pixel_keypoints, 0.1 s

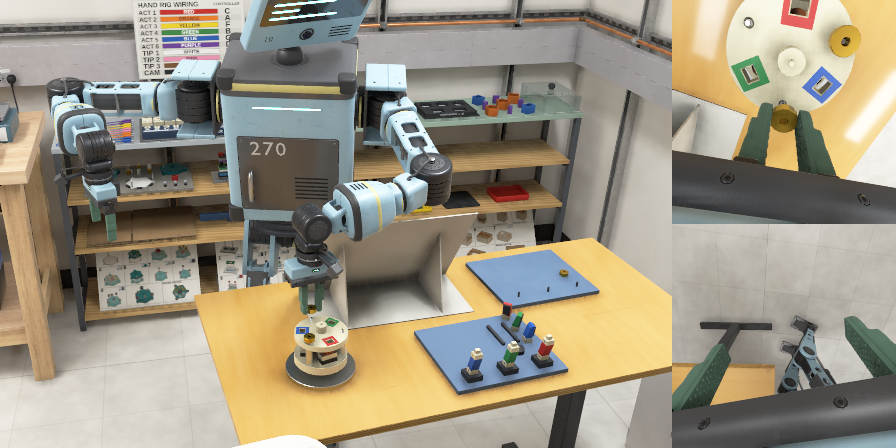R -567 5 1851, -4 89 45, -55 -39 74, 110. L -56 185 1699, -2 89 45, -91 17 -38, 23. Base. Camera 1074, 2 -89 -45

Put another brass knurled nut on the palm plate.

R264434500 L475555502468627503482622501 B500500500
